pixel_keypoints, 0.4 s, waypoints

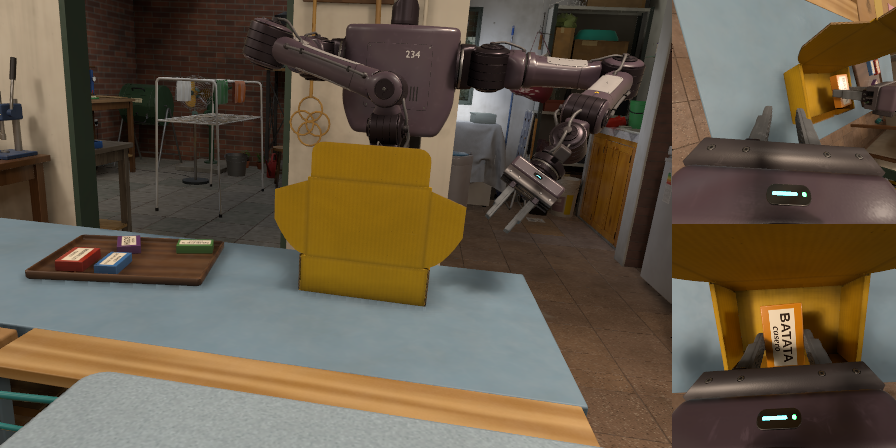R 81 12 1056, -10 100 1, -99 -10 14, 54. L 323 -9 1020, -67 73 -8, -72 -64 27, 33. Base. Camera 1200, 6 -96 -26

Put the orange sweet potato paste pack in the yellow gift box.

R561423493572514492539509494 L701426500651479500673505500 B500500500
